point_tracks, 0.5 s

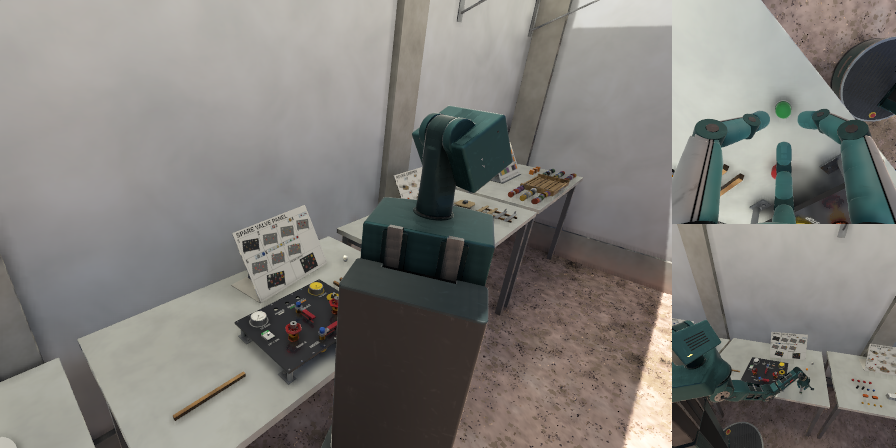R 230 273 1416, -5 91 41, -47 34 -81, 36, tips 0 -27 153, 23 13 153, -23 13 152. Base. Camera 899, 4 -91 -42
0: (396.7, 265.9, 1.366)
1: (395.4, 288.4, 1.439)
2: (390.6, 295.5, 1.393)
3: (0.000, -0.027, 0.153)
4: (0.023, 0.013, 0.153)
5: (-0.023, 0.013, 0.152)
base: (0.000, 0.000, 0.000)

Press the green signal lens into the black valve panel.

0: (397.3, 266.6, 1.367)
1: (396.2, 288.8, 1.440)
2: (391.2, 296.1, 1.394)
3: (0.000, -0.027, 0.152)
4: (0.024, 0.014, 0.153)
5: (-0.023, 0.014, 0.152)
